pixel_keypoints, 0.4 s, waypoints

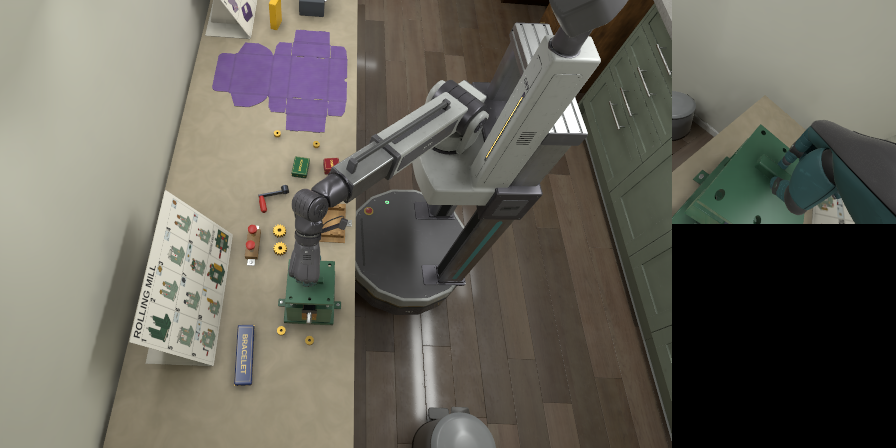R -68 147 1221, -8 46 89, -4 89 -46, 0, tips 16 35 121, 17 59 122, 7 33 70, -8 28 64, -17 31 56. Base. Camera 1370, 6 -47 -88

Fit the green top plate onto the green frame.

R476555499475575499475586499t506536479i507464482m500500500r500500499l500500501 B500500500
